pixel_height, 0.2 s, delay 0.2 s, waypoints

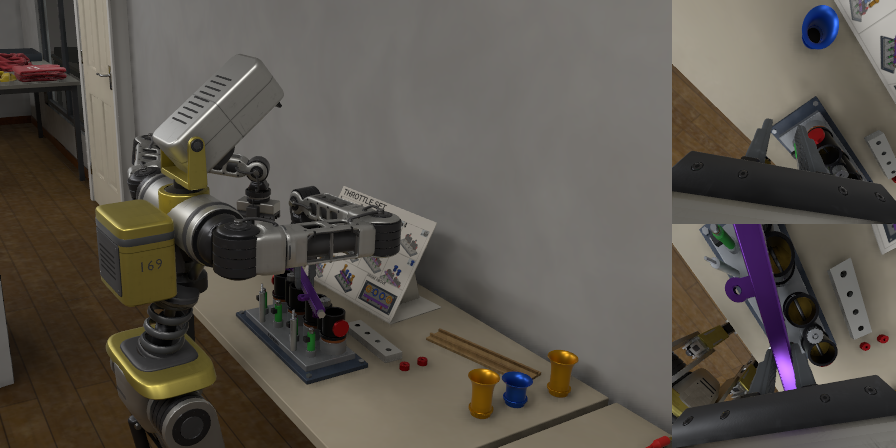R -60 736 1697, -1 100 3, 97 0 25, 21. L -198 745 1995, 0 100 0, 94 0 -34, 32. Base. Camera 931, 1 33 95, 100 -2 0

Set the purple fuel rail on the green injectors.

R286286161497471498479 L258241184500500500500 B500500500
